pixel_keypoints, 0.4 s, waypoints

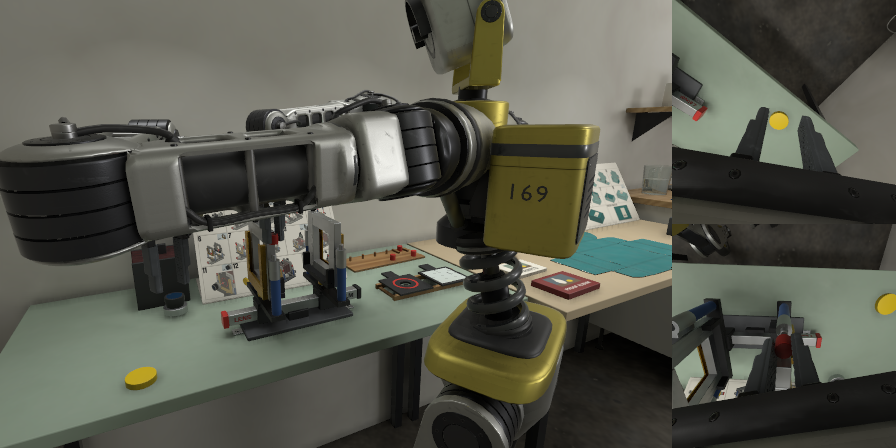R -124 23 762, 1 97 24, -75 17 -64, 18. L -256 86 598, 1 97 25, -60 20 -77, 34. Base. Camera 450, -1 -97 -24

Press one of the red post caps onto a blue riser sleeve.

R434437508442525500432529515 L325467498 B500500500
